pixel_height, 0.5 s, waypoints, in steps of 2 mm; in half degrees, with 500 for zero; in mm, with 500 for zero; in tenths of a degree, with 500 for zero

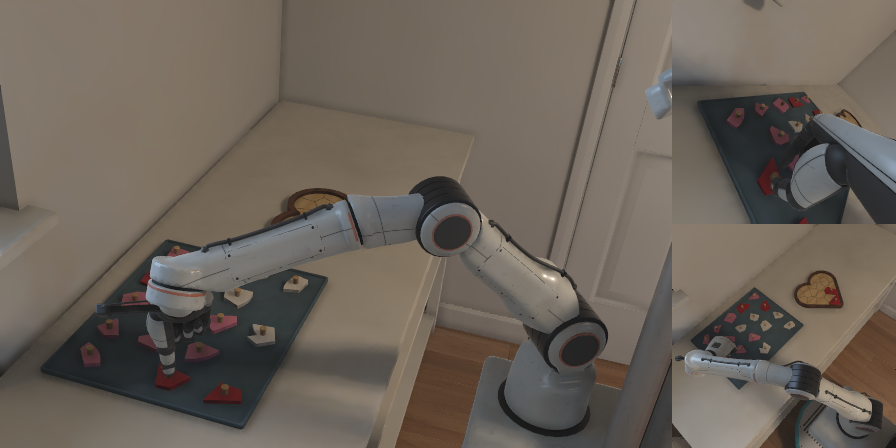R -232 940 1092, 0 100 0, -19 0 98, 5, tips 21 47 176, 23 86 178, 9 62 105, -14 58 94, -31 56 84. Base. Camera 1775, 4 50 86, 100 -7 0

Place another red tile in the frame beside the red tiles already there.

R168367407499500501499t500501500i500499500m500500500r500500500l500500500 B500500500
